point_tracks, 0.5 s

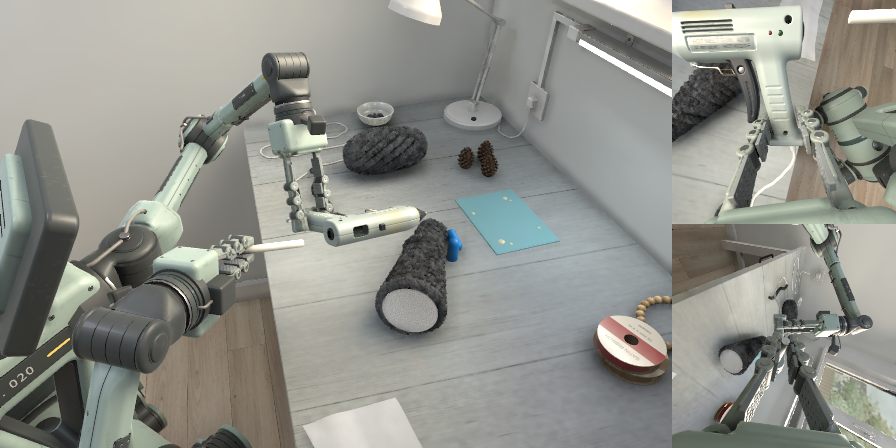R -126 37 655, 24 -26 94, 3 -96 -27, 9. L -40 -13 830, 16 97 15, -76 22 -61, 36. Camera 718, -4 -77 -64
0: (194.5, 284.4, 0.543)
1: (240.1, 260.9, 0.659)
2: (239.7, 240.2, 0.652)
10: (298.6, 144.0, 0.812)
11: (297.8, 218.9, 0.813)
12: (324.0, 211.8, 0.847)

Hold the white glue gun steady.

0: (217.3, 276.2, 0.557)
1: (257.0, 251.9, 0.672)
2: (255.5, 237.8, 0.667)
10: (298.4, 140.7, 0.809)
11: (306.0, 213.6, 0.818)
12: (315.7, 211.3, 0.830)
